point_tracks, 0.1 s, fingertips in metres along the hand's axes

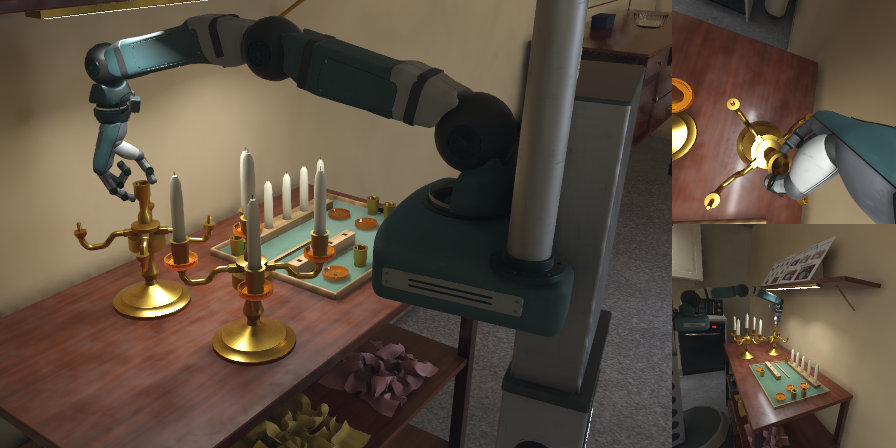R -375 -70 1385, 55 65 53, -75 67 -4, 21, tips 15 22 124, 15 72 125, 6 44 64. Base. Camera 1503, 2 -92 -40
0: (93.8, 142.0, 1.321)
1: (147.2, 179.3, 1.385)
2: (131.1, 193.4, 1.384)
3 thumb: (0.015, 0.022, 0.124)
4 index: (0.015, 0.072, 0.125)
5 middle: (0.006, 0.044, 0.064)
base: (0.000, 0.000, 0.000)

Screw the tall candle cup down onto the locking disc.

0: (97.8, 136.1, 1.354)
1: (144.9, 182.4, 1.383)
2: (135.1, 189.5, 1.391)
3 thumb: (0.016, 0.031, 0.123)
4 index: (0.017, 0.061, 0.123)
5 middle: (0.006, 0.045, 0.063)
